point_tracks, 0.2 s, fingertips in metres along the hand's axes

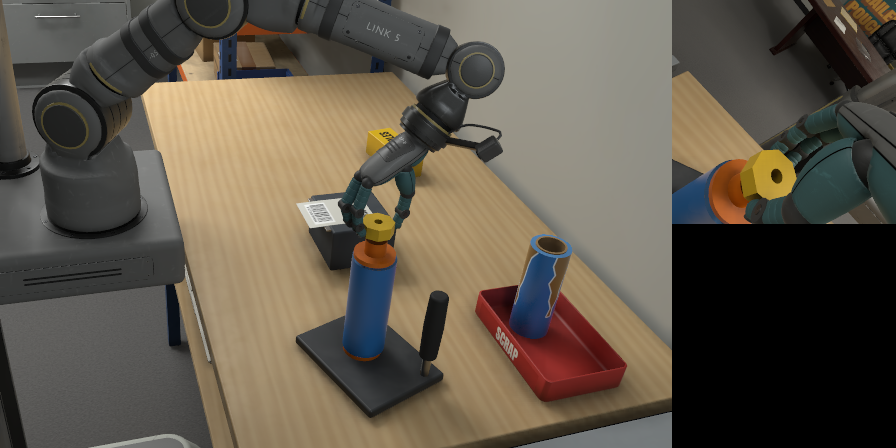R 52 -1 914, -8 84 54, -93 13 -33, 37, tips 13 14 105, 20 64 106, 5 64 106. Base. Camera 707, 8 -84 -54
0: (387.9, 134.3, 0.849)
1: (397.8, 218.9, 0.923)
2: (355.5, 224.8, 0.904)
3 thumb: (0.013, 0.014, 0.105)
4 index: (0.020, 0.064, 0.106)
5 middle: (0.005, 0.064, 0.106)
base: (0.000, 0.000, 0.000)

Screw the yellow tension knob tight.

0: (388.1, 134.1, 0.849)
1: (399.2, 218.7, 0.923)
2: (354.0, 224.5, 0.904)
3 thumb: (0.013, 0.012, 0.105)
4 index: (0.020, 0.066, 0.106)
5 middle: (0.005, 0.066, 0.106)
